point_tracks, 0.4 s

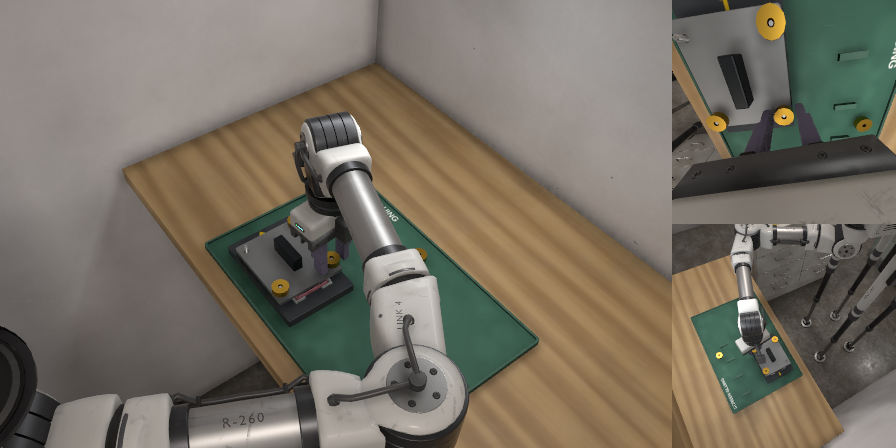R -7 50 1005, 0 68 73, 74 -49 46, 32. Base. Camera 819, 1 -68 -73
0: (330.3, 199.2, 0.917)
1: (317.5, 265.7, 0.993)
2: (343.4, 247.8, 1.016)
base: (0.000, 0.000, 0.000)

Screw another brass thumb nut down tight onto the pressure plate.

0: (330.4, 199.3, 0.917)
1: (331.7, 270.1, 0.987)
2: (329.3, 243.4, 1.022)
